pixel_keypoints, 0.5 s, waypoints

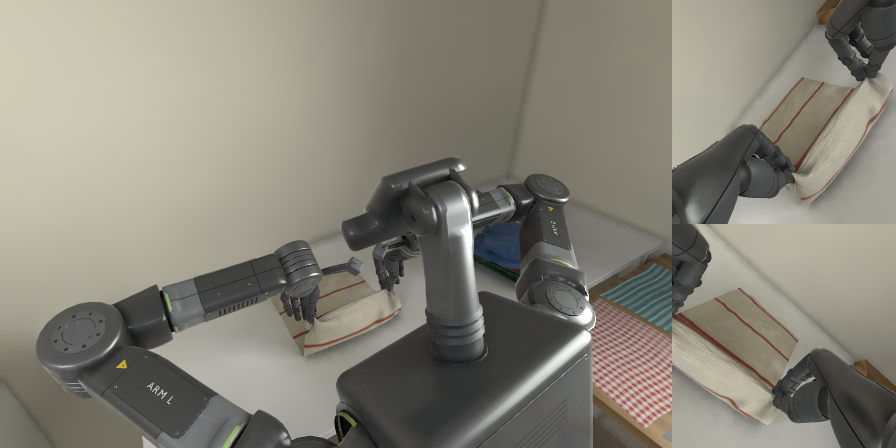R 122 142 892, 8 88 47, -53 -36 77, 0, tips 16 42 124, 23 53 127, 7 51 126, -13 47 122, -28 49 109. L -55 195 818, 5 88 46, 15 45 -88, 0, tips 13 -44 124, 21 -50 126, 5 -51 127, -12 -47 122, -28 -49 109. Base. Camera 675, -5 -86 -51

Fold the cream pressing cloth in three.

R546526524546589534540580537t504536479i496476488m498489494r500500500l500500500 L462567527468632543467621540t506467481i497523488m500512492r500500500l500500500 B500500500
